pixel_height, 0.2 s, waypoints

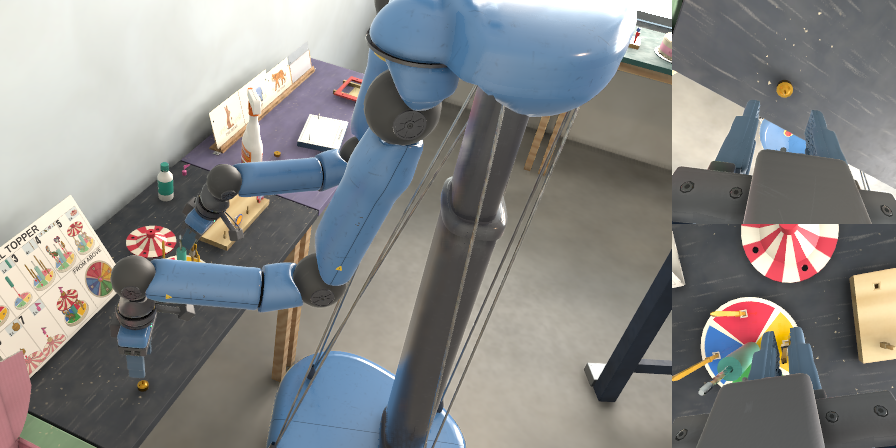R -219 1060 1217, -37 92 17, 39 -1 92, 13. L -251 1049 845, -2 100 3, 0 -3 100, 46. Base. Camera 1141, 7 62 78, 99 -12 0

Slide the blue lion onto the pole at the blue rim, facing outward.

R189232103500500500521 B500500500
